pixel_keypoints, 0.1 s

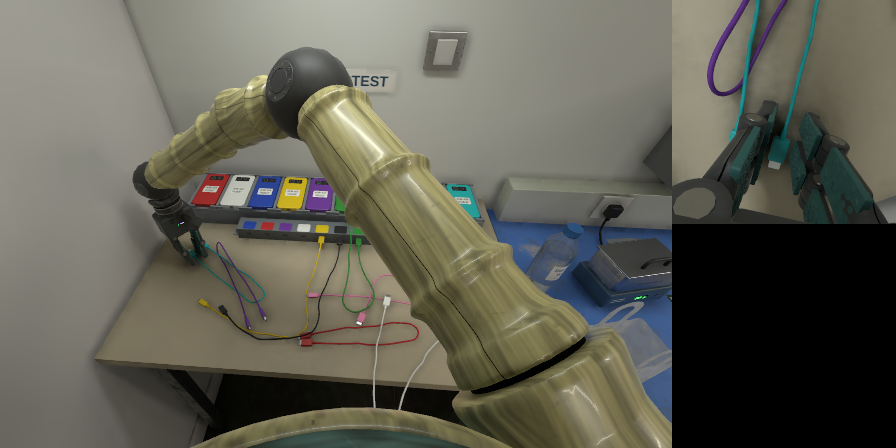R -383 77 877, 9 76 64, -68 52 -52, 25. Base. Camera 1495, 0 -71 -70

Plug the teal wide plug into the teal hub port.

R341492503365535503350549503 B500500500
